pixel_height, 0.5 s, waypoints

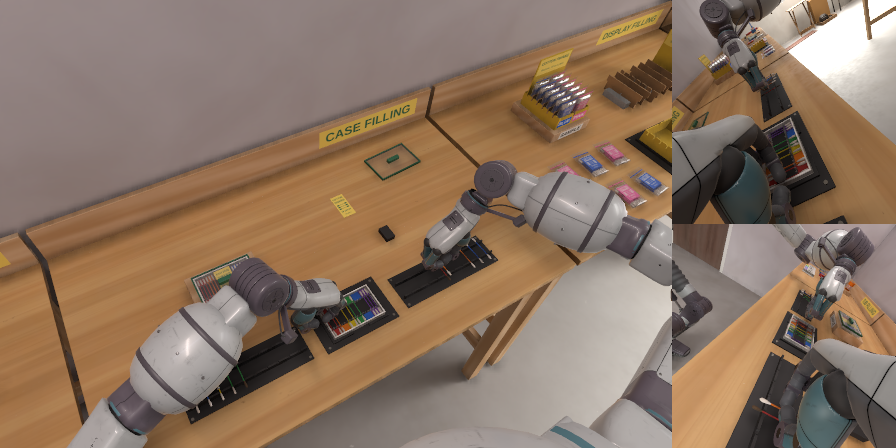R 286 992 663, 2 100 -3, -89 1 -45, 0, tips 24 50 133, 28 66 135, 9 54 85. L -4 992 503, 1 100 -2, -82 0 -58, 0, tips 24 -44 133, 27 -72 135, 8 -54 93. Base. Camera 1025, 3 79 62, 100 -3 0

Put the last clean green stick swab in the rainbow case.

R398282035500500500500t500502499i500498499m500500500 L280342035501501500500t500500500i500500500m500500500 B500500500
